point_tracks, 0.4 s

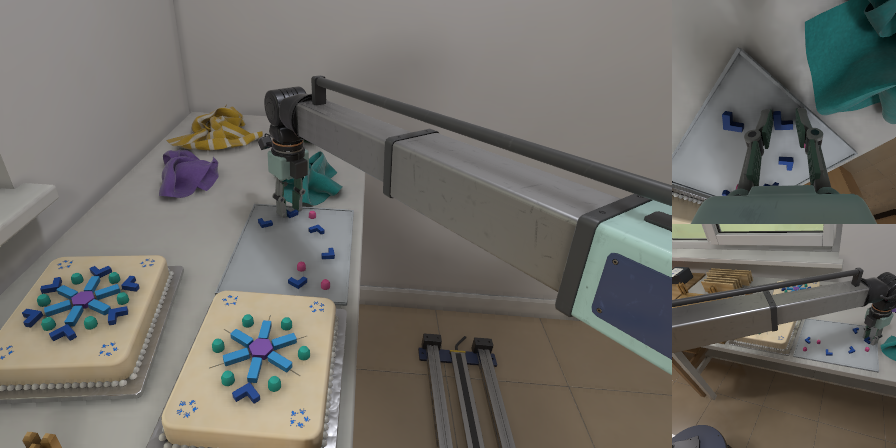R -103 -39 1007, -3 84 54, 76 -33 56, 30. Base. Camera 538, 3 -84 -54
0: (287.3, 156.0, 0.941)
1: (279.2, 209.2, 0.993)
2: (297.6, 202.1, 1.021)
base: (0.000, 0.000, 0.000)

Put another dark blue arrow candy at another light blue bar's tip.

0: (287.2, 152.6, 0.939)
1: (280.8, 205.7, 0.991)
2: (296.2, 199.9, 1.015)
